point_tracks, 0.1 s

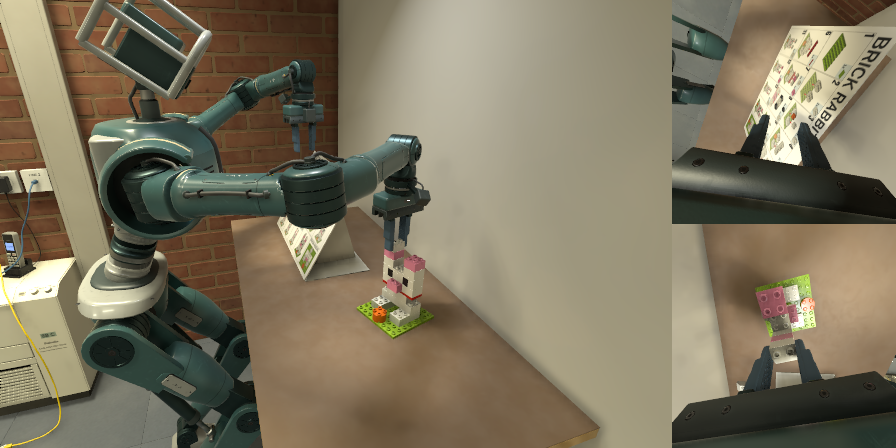R 135 42 816, 0 93 38, -82 21 -53, 31. L -95 -231 1085, 0 92 39, 83 -22 52, 40. Base. Camera 1287, 0 -92 -39
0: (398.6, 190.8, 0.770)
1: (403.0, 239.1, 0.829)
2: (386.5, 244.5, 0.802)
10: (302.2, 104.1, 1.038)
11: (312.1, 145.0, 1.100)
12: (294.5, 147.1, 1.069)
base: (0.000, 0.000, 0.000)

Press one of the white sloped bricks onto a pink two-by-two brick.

0: (398.5, 190.4, 0.770)
1: (404.6, 238.2, 0.831)
2: (384.8, 244.7, 0.800)
10: (302.2, 104.2, 1.038)
11: (312.1, 145.0, 1.100)
12: (294.5, 147.1, 1.069)
